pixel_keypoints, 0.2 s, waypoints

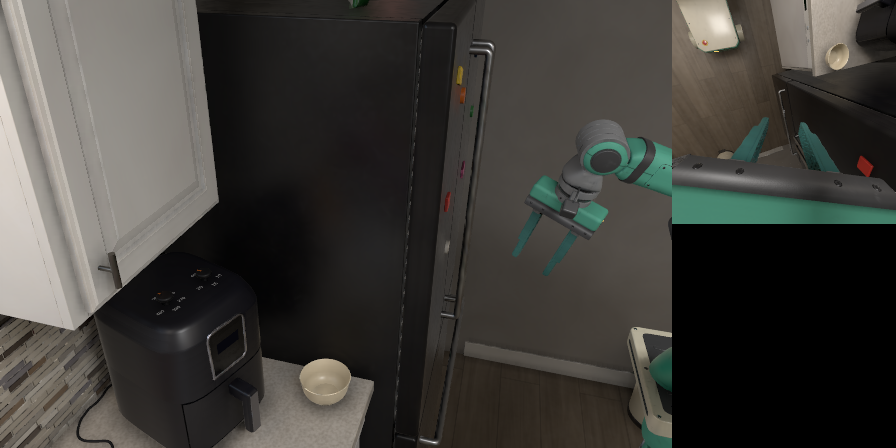R 392 69 1092, -17 71 68, -77 -53 36, 56. Camera 1019, 0 -88 -47

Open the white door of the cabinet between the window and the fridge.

R705492473688571480658532480
